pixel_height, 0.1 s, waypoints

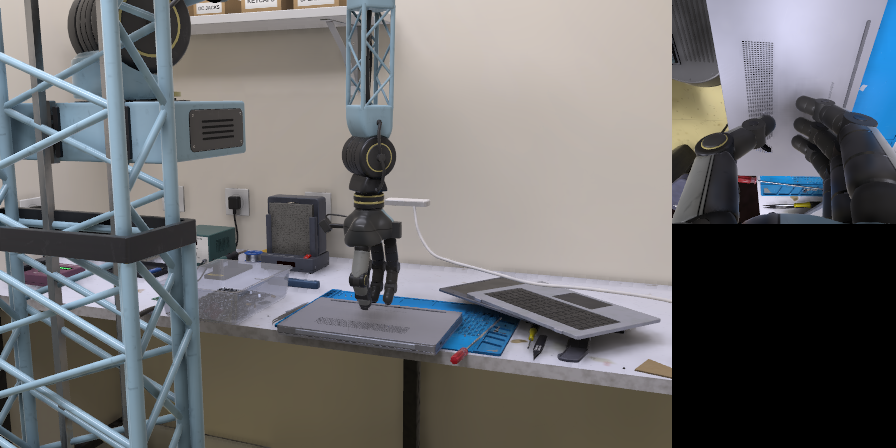R 63 383 1363, 0 100 2, 40 -2 92, 23, tips 0 -23 175, 30 23 178, 0 23 178, -30 23 178. Camera 458, 0 17 98, 100 1 0

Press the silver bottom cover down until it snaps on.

R369291081500500500505t500497501i500502501m500502501r500501500
